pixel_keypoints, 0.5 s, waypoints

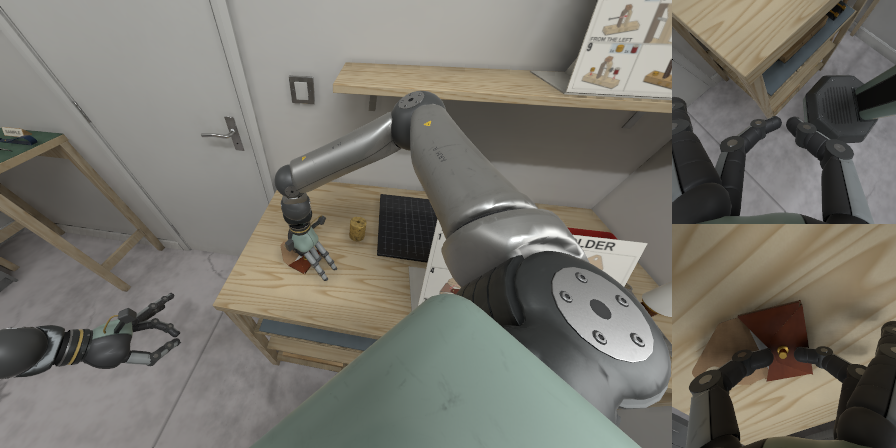R -100 112 740, 1 68 73, 79 45 -43, 21, tips 0 -20 129, 23 102 129, 0 18 131, -23 103 129. L -395 275 540, 55 30 78, 48 65 -59, 5, tips 0 12 145, 23 -102 129, 0 -10 146, -23 -103 129. Base. Head -35 47. Camera 631, 0 -68 -73

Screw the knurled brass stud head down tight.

R465517508466548504473555510t500504500i500500500m500498500r500500500 L269677500337678496336659504t500500500i500499500m500500500r500500500 B500500500
